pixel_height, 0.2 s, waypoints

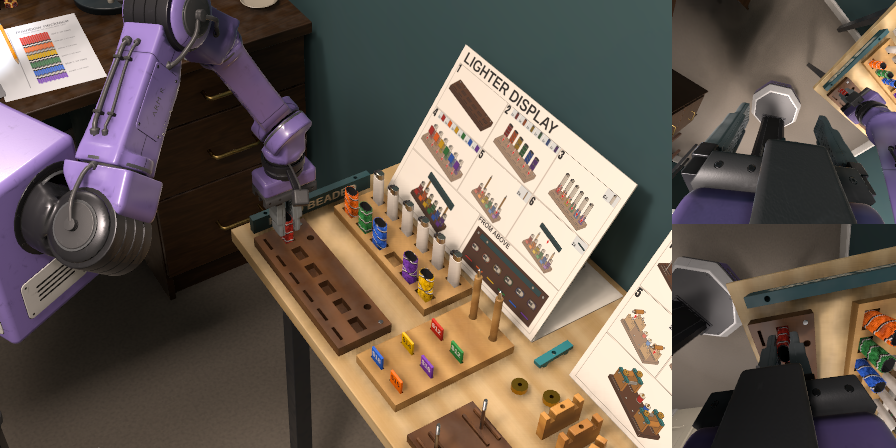R -85 1174 1232, 0 100 0, 86 0 51, 18. L -276 901 1372, 0 100 0, 86 0 -51, 94. Base. Camera 1225, 0 69 72, 100 0 0

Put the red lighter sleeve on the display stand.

R285223050500500500512 B500500500
